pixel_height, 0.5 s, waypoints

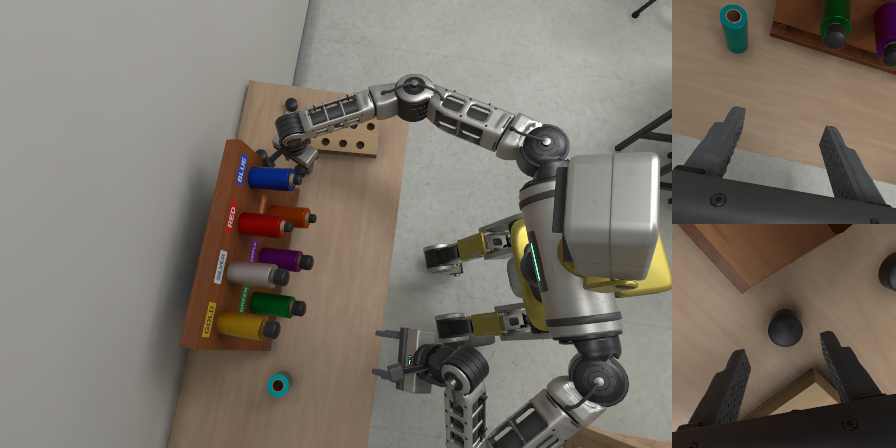R -106 1156 448, 1 100 -1, -81 1 58, 60. L 88 943 -42, -58 81 9, 11 -3 99, 64. Base. Camera 1228, 0 97 23, 100 0 0

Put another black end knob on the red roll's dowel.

R300170014501500501500 L380352285 B500500500
